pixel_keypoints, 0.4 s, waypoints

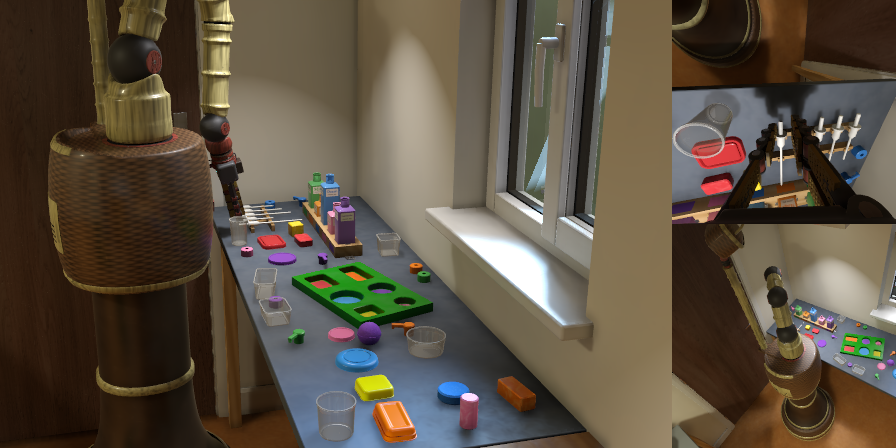R -286 -32 2606, 17 84 52, -28 -46 84, 23. Camera 1633, 0 -95 -32

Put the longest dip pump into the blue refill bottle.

R393443503403498507402493499
